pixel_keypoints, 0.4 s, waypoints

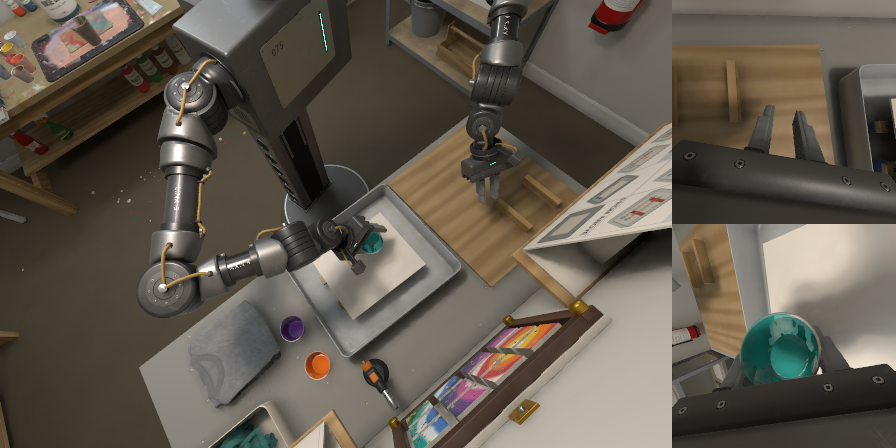R 105 41 821, 68 5 73, -49 78 40, 60. L 406 -74 806, 31 79 53, -93 37 -1, 24. Base. Camera 915, -14 -37 -92

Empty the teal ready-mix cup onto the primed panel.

R513520497552514487532530502 L648397500 B500500500
